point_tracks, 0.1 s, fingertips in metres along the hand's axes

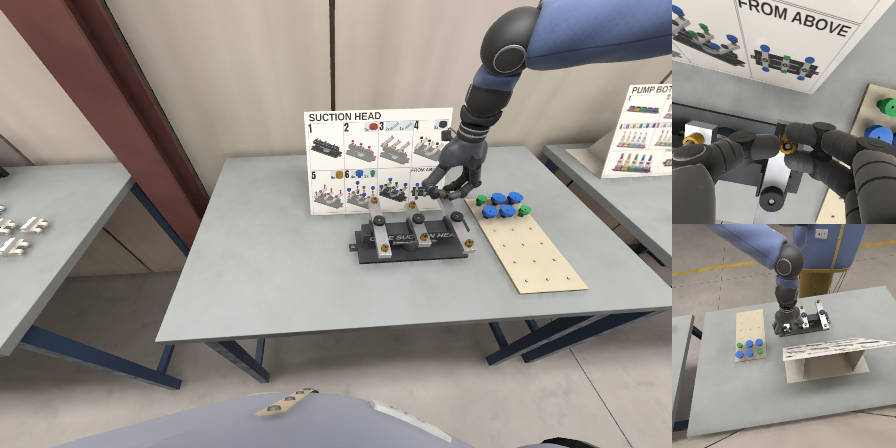R 300 -78 680, 1 66 75, 97 -18 14, 3, tips 0 -15 158, 15 10 159, -15 11 160. Base. Camera 577, 0 -66 -76
0: (459.9, 157.4, 0.589)
1: (440.0, 195.4, 0.678)
2: (447.6, 194.0, 0.681)
3 thumb: (0.000, -0.015, 0.158)
4 index: (0.015, 0.010, 0.159)
5 middle: (-0.015, 0.011, 0.160)
base: (0.000, 0.000, 0.000)

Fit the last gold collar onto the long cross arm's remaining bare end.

0: (459.1, 159.3, 0.593)
1: (439.9, 196.8, 0.682)
2: (446.6, 195.6, 0.685)
3 thumb: (0.000, -0.013, 0.157)
4 index: (0.015, 0.009, 0.159)
5 middle: (-0.015, 0.009, 0.159)
